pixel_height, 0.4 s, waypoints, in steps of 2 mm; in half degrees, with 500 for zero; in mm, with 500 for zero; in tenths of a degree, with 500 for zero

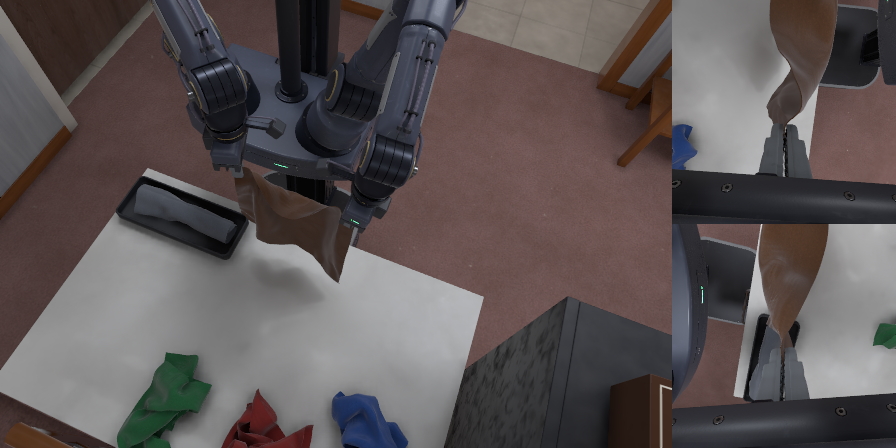R -156 782 533, 0 100 0, -6 0 -100, 2. L 66 821 448, -18 98 7, 36 0 93, 2. Base. Camera 1940, 4 88 47, 100 -5 0

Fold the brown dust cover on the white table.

R239176569500534500498 L358219569492500480498 B500500500
